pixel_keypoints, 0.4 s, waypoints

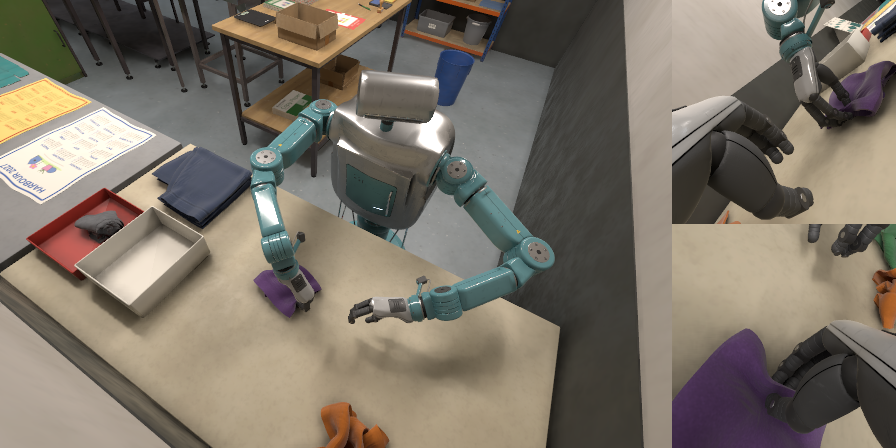R -112 211 923, -25 44 86, 65 74 -19, 10, tips 16 39 122, 21 62 124, 4 64 124. L 68 252 841, -59 53 61, 81 31 51, 40, tips 15 -19 124, 21 -74 125, 4 -75 125. Base. Camera 1684, 7 -61 -79

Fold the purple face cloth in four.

R469593501458601501462608505t501510496i500491497m500496499 L555613500532641498517637502t500500500i500500500m500499500 B500500500
